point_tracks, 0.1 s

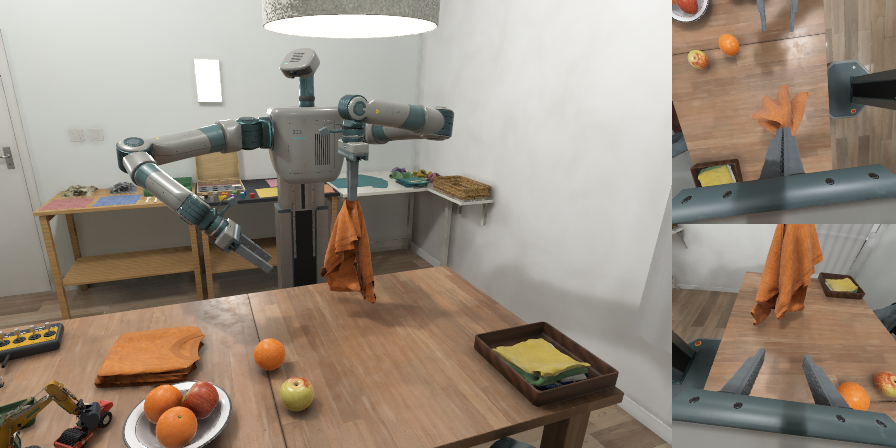R -209 116 1244, 73 60 33, 18 31 -93, 70. L 49 -84 1247, 0 95 32, -33 -30 90, 2. Base. Camera 712, 0 -95 -32
0: (233.6, 238.3, 1.204)
1: (265.7, 255.8, 1.286)
2: (266.2, 267.6, 1.202)
10: (351.6, 155.7, 1.208)
11: (349.8, 194.5, 1.256)
12: (352.5, 196.2, 1.237)
base: (0.000, 0.000, 0.000)

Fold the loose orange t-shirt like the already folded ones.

0: (234.9, 235.8, 1.209)
1: (266.0, 255.6, 1.287)
2: (264.7, 267.4, 1.202)
10: (349.2, 160.2, 1.210)
11: (347.5, 198.9, 1.257)
12: (349.9, 200.5, 1.239)
